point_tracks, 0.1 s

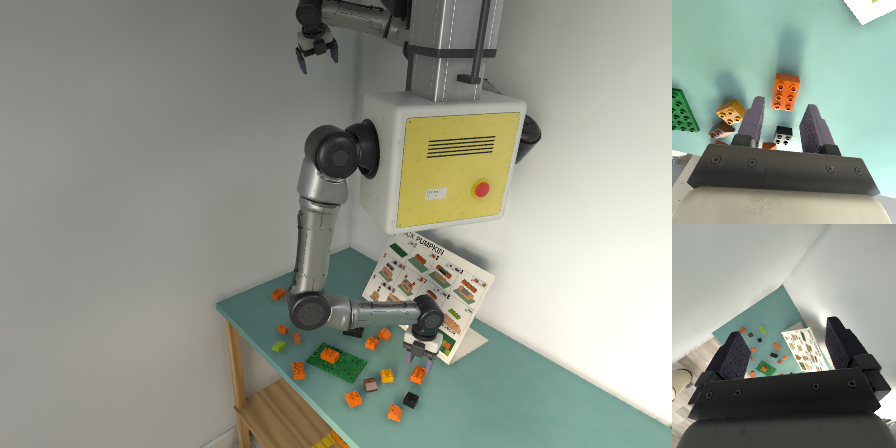R -54 -504 1336, 10 53 84, 92 -37 13, 94. L 239 391 1219, -2 90 44, 86 24 -44, 46. Base. Camera 947, 2 -90 -44
0: (312.1, 25.5, 1.235)
1: (300.8, 67.0, 1.328)
2: (334.6, 55.1, 1.343)
10: (423.7, 327.2, 1.166)
11: (430.1, 364.9, 1.205)
12: (408.2, 356.2, 1.234)
base: (0.000, 0.000, 0.000)

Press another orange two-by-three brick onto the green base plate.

0: (312.2, 25.5, 1.235)
1: (300.8, 67.0, 1.328)
2: (334.6, 55.1, 1.343)
10: (423.5, 332.7, 1.176)
11: (429.9, 369.9, 1.215)
12: (408.1, 361.2, 1.243)
